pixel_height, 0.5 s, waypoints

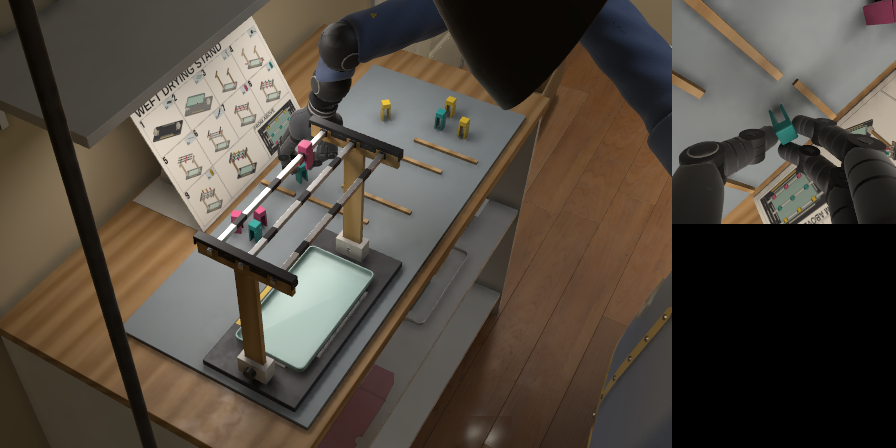R -71 1250 1421, -24 95 20, -96 -22 -15, 6, tips 0 -17 176, 15 18 178, -15 4 176. Base. Camera 1318, 0 71 70, 100 0 0

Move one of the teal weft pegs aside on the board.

R301163061500500500494t500505498i500492497m500500500 B500500499
